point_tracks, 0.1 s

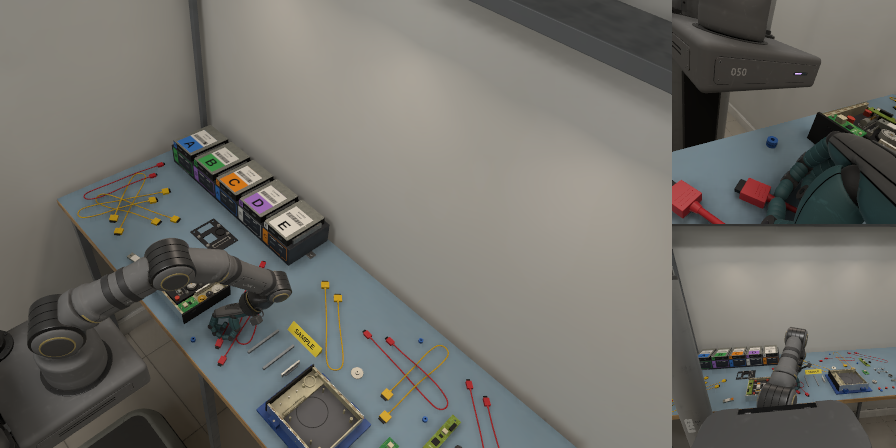R -299 294 1358, -28 91 30, -94 -33 13, 0, tips 15 28 90, 17 40 90, 5 36 59. Base. Camera 1203, 10 -69 -72
0: (228.7, 296.7, 1.322)
1: (222.2, 338.7, 1.357)
2: (215.1, 336.0, 1.359)
3: (0.015, 0.028, 0.090)
4: (0.017, 0.040, 0.090)
5: (0.005, 0.036, 0.059)
base: (0.000, 0.000, 0.000)

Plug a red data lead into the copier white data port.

0: (228.3, 294.6, 1.316)
1: (221.6, 336.8, 1.351)
2: (214.5, 334.0, 1.353)
3: (0.016, 0.036, 0.087)
4: (0.018, 0.033, 0.086)
5: (0.005, 0.036, 0.057)
